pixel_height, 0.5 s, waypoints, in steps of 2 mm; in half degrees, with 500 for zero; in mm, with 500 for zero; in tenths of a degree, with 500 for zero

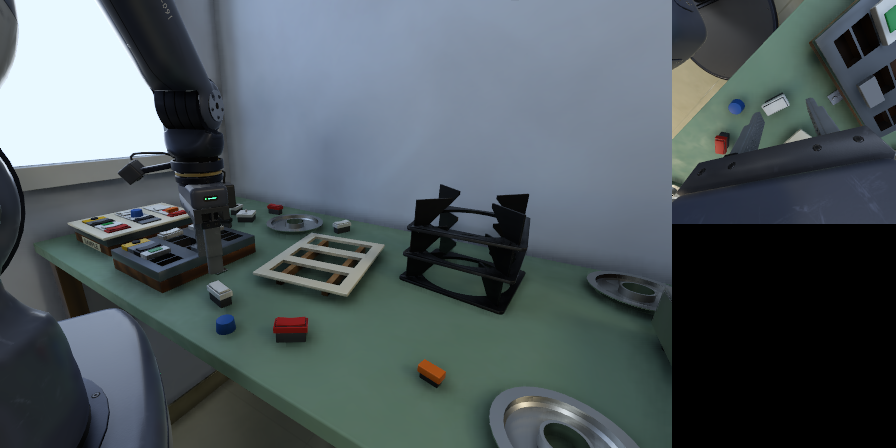R -198 210 458, -1 100 1, -56 -1 83, 63. Base. Camera 1085, 0 32 95, 100 -1 0

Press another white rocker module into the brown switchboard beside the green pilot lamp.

R218268429500477500500 B500500500
